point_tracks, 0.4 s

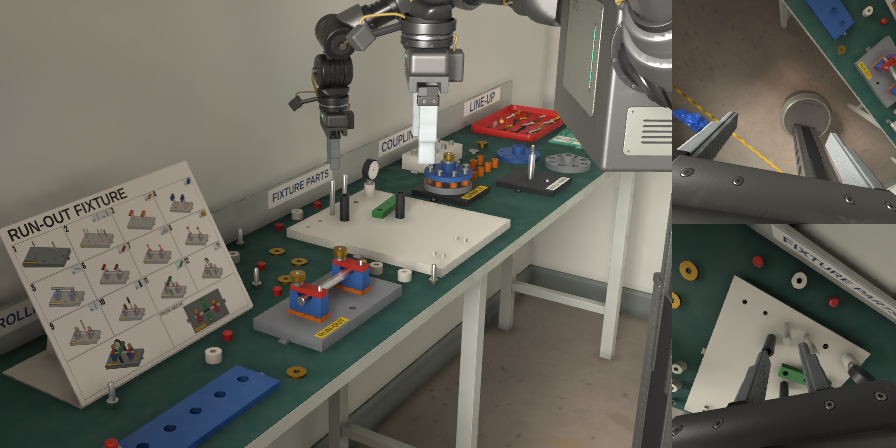R -6 -142 2134, 0 93 36, -14 -36 92, 36. L 111 -107 1195, 0 93 37, 2 -37 93, 110. Base. Camera 781, 0 -93 -37
0: (332.4, 108.4, 2.091)
1: (334.1, 164.0, 2.108)
2: (330.6, 156.7, 2.160)
10: (425.7, 43.7, 1.151)
11: (419.4, 124.8, 1.255)
12: (426.1, 154.0, 1.134)
base: (0.000, 0.000, 0.000)

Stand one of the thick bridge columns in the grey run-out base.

0: (332.2, 109.9, 2.097)
1: (337.0, 165.0, 2.117)
2: (327.4, 158.0, 2.165)
10: (426.0, 43.8, 1.150)
11: (419.6, 124.9, 1.255)
12: (426.3, 154.1, 1.134)
